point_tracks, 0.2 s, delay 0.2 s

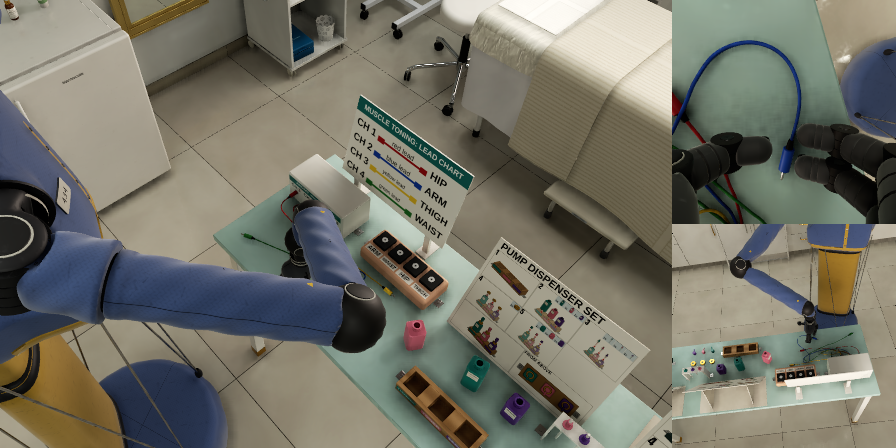R -91 192 1721, -1 58 82, -95 24 -18, 19, tips 0 -22 158, 15 20 160, -15 20 160. Base. Camera 2337, 0 -60 -80
0: (301.3, 268.9, 1.623)
1: (309.7, 288.8, 1.725)
2: (296.3, 292.4, 1.718)
3: (0.000, -0.022, 0.158)
4: (0.015, 0.020, 0.160)
5: (-0.015, 0.020, 0.160)
base: (0.000, 0.000, 0.000)

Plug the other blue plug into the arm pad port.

0: (299.0, 269.4, 1.632)
1: (307.1, 289.4, 1.733)
2: (295.1, 292.5, 1.727)
3: (0.000, -0.020, 0.158)
4: (0.015, 0.019, 0.160)
5: (-0.015, 0.018, 0.160)
